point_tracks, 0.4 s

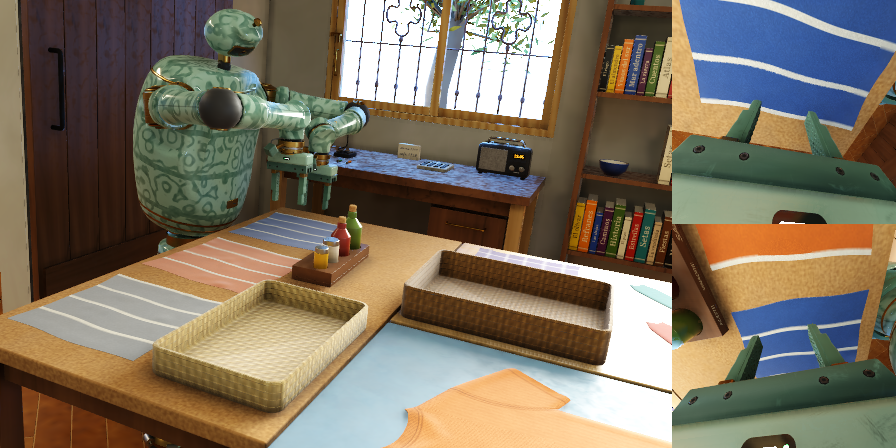R -126 -69 1664, -8 97 24, -94 -15 32, 62. L -64 -62 1888, -9 96 27, -91 -19 37, 60. Base. Camera 505, 8 -96 -26
0: (289.7, 151.4, 1.635)
1: (301.3, 199.0, 1.651)
2: (272.8, 194.7, 1.677)
10: (316.9, 162.5, 1.856)
11: (301.5, 199.8, 1.902)
12: (325.5, 204.5, 1.873)
base: (0.000, 0.000, 0.000)

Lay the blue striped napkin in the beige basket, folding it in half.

0: (280.9, 170.1, 1.659)
1: (291.4, 216.9, 1.677)
2: (265.3, 211.7, 1.705)
10: (316.9, 162.6, 1.856)
11: (301.6, 199.9, 1.902)
12: (325.6, 204.6, 1.873)
